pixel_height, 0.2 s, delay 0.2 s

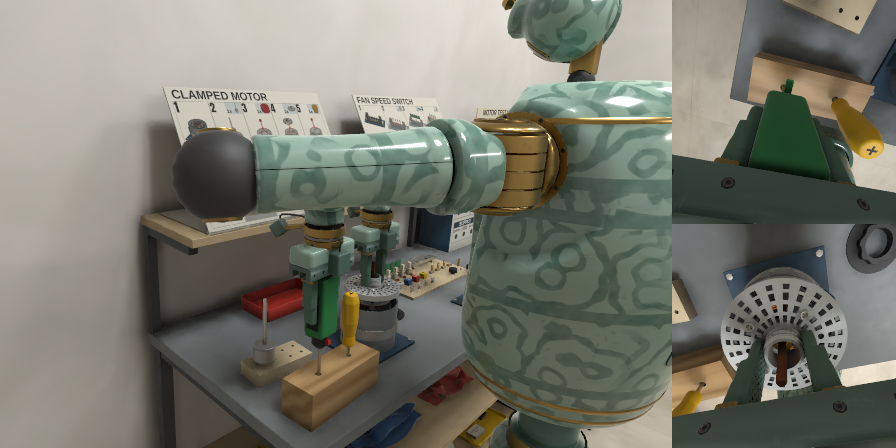R 100 392 975, 1 100 -1, 70 0 72, 36. L -7 359 735, 1 100 -1, 63 0 78, 42. Base. Camera 548, 1 27 96, 100 -5 0

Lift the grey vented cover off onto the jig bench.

R380240237499500501490 L320324163500500500490 B500500500
